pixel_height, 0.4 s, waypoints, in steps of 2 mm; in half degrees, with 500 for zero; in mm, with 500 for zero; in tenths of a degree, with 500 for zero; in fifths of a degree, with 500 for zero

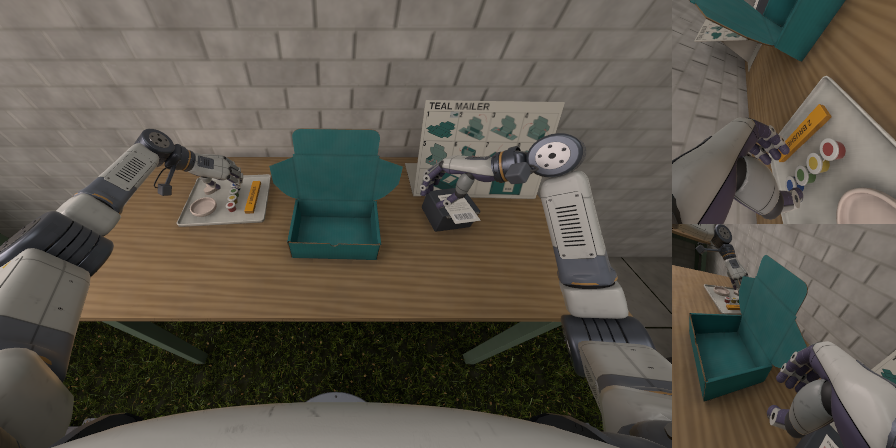R 231 394 416, -33 95 -1, -63 -21 75, 31, tips 15 24 124, 21 69 125, 4 70 125, -12 70 122, -27 72 110. L -353 516 598, -5 92 40, -99 0 -13, 46, tips 15 -16 124, 21 -77 125, 4 -77 125, -12 -78 122, -27 -80 109. Base. Head 0 50. Camera 1366, 0 77 64, 100 0 0

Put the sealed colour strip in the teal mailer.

R433196486500500500501t500500500i500499500m500500500r500500500l500500500 L231193404501500500499t500500500i500500500m500500500r500500500l500500500 B500500500
